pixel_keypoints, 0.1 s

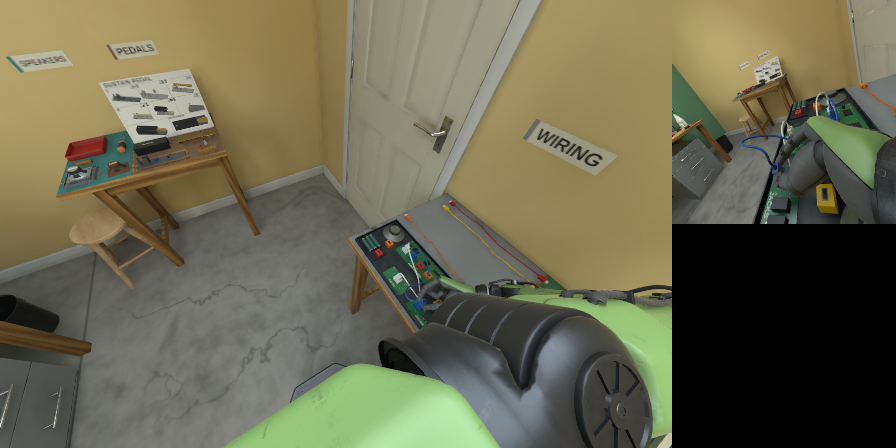R 259 231 657, -76 61 21, -41 -71 58, 2, tips 16 36 124, 22 60 125, 7 46 62, -10 43 55. Base. Head -29 52. Camera 701, 0 -62 -78

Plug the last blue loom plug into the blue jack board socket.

R621582502587619505584613498t501523491i497478490m500500500r500500500 B500500500
